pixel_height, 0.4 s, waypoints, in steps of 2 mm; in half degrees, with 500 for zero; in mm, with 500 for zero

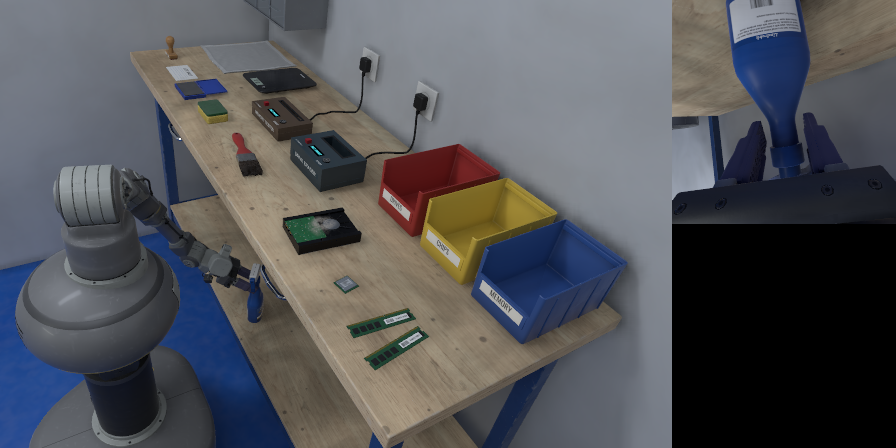R -154 1212 1230, 87 50 0, 0 0 100, 42. Camera 1611, 6 60 79, 100 -10 0

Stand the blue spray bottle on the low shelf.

R232280202500500500540
